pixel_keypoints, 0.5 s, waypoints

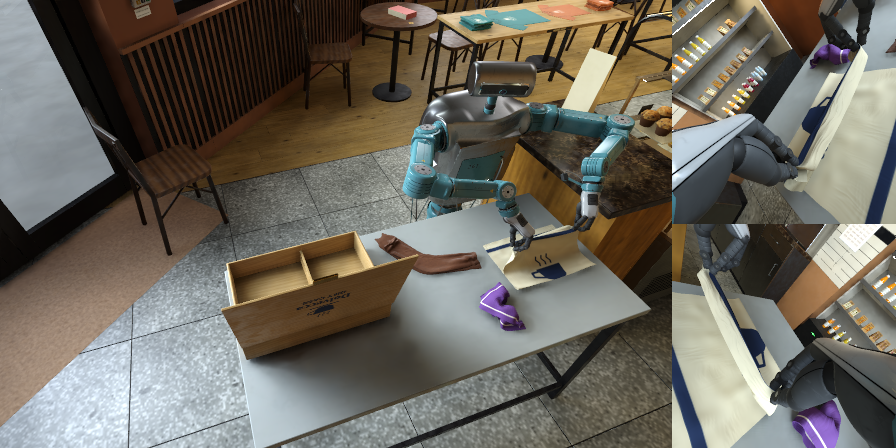R 632 74 1404, 2 71 70, 69 50 -52, 0, tips 13 37 125, 23 49 125, 5 53 126. L 882 10 1462, 1 71 70, 10 -70 71, 0, tips 14 -39 125, 24 -48 125, 5 -50 126. Base. Camera 1162, -2 -71 -70

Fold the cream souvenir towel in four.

R680494533667528531672532532t504526490i496487494m499491496 L742468532728499533730508528t503478491i496514494m500507496 B500500500
